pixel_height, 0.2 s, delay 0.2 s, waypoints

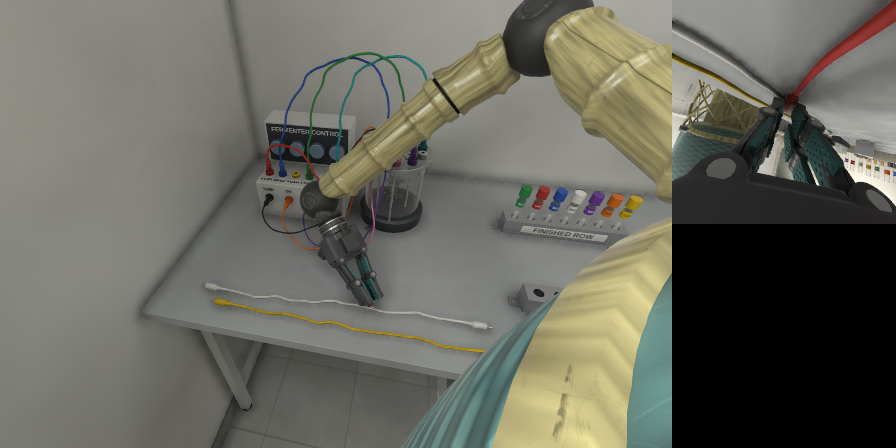R 62 566 424, 45 56 -70, 84 0 54, 13. Base. Camera 602, -1 66 75, 100 1 0

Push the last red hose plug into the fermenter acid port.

R366293030482500488499
